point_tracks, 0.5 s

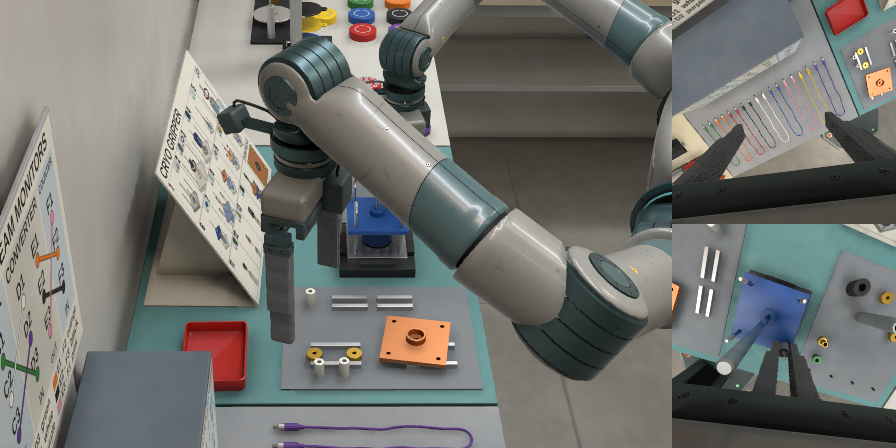R 110 -65 1959, -1 82 58, -18 -57 80, 15. L -32 74 1223, -1 82 58, 34 -54 77, 128. Base. Camera 1979, 1 -82 -58
0: (400.9, 126.3, 1.889)
1: (400.2, 191.1, 1.945)
2: (395.7, 180.3, 1.973)
10: (304.9, 199.7, 1.153)
11: (328.9, 252.6, 1.280)
12: (280.2, 332.5, 1.166)
base: (0.000, 0.000, 0.000)

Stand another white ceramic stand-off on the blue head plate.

0: (401.0, 128.6, 1.893)
1: (401.2, 195.6, 1.942)
2: (394.6, 180.2, 1.982)
10: (305.4, 199.4, 1.153)
11: (329.3, 252.5, 1.279)
12: (280.5, 332.3, 1.165)
